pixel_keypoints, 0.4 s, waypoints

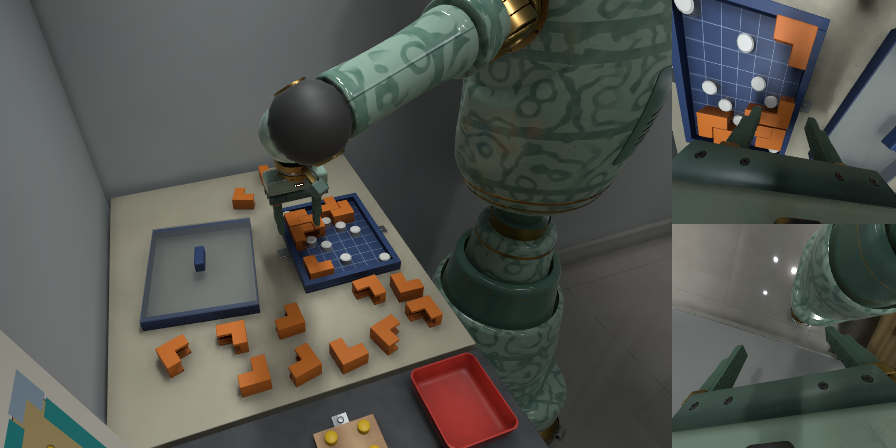R 481 -166 1325, 18 87 46, -65 46 -61, 110. L -73 -2 937, 1 77 64, -94 23 -26, 62. Base. Camera 1410, 0 -77 -64

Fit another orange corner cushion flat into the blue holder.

R670347500 L436364629424441621460431616 B500500500
